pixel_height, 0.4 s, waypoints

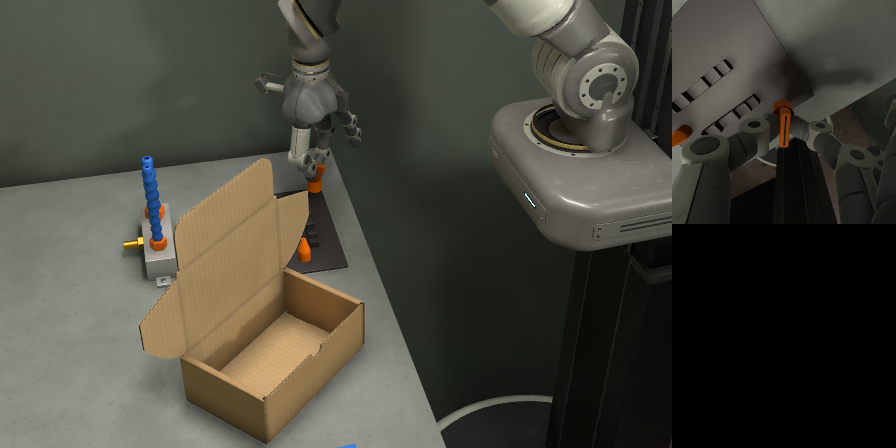R -53 963 1459, 0 100 0, 44 0 90, 3, tips 0 -14 175, 30 103 173, 0 12 177, -30 103 173. Base. Camera 1040, -1 60 80, 100 2 0

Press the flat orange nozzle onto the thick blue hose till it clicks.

R272147126502526499497t500522489i500495502m500465480r500491503 B500500500
